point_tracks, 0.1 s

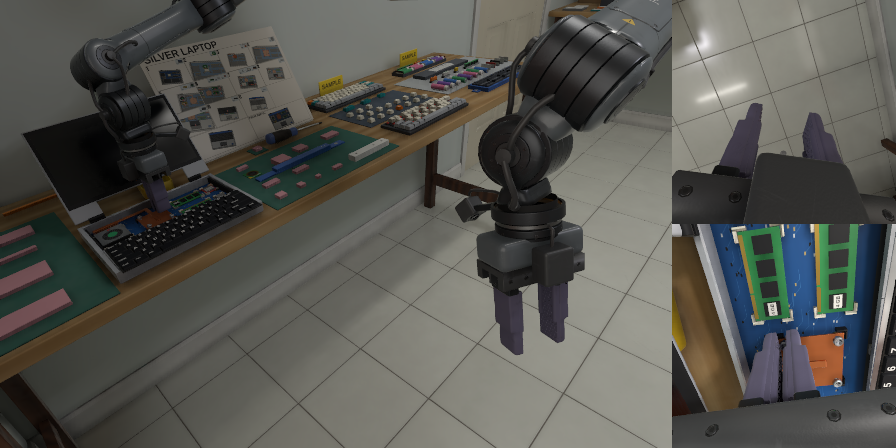R -371 -42 885, 8 83 56, 74 33 -59, 7. L 219 122 469, 16 95 27, -96 21 -18, 41. Base. Camera 446, -8 -83 -55
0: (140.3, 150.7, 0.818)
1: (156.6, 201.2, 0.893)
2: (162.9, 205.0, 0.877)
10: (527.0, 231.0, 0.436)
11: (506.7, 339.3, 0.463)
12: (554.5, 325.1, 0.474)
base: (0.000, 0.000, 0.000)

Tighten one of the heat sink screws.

0: (140.3, 150.6, 0.818)
1: (158.1, 199.1, 0.900)
2: (161.1, 207.5, 0.868)
10: (527.3, 231.0, 0.435)
11: (507.0, 339.5, 0.463)
12: (554.9, 325.2, 0.473)
